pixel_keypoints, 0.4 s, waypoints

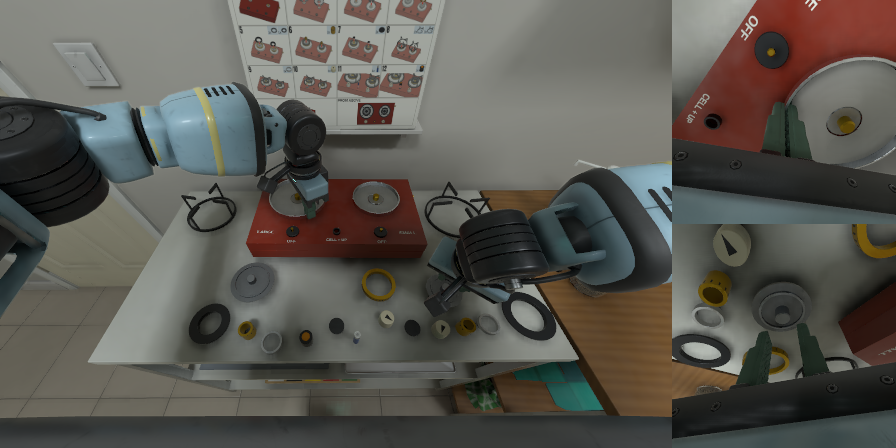R 231 111 449, 21 40 89, -79 -47 39, 29. L -62 -29 544, -1 64 77, -50 -67 55, 2. Base. Head 0 50. Camera 481, 0 -64 -76

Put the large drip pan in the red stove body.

R633564515 L468419500470474506476487494 B500500500 E500499
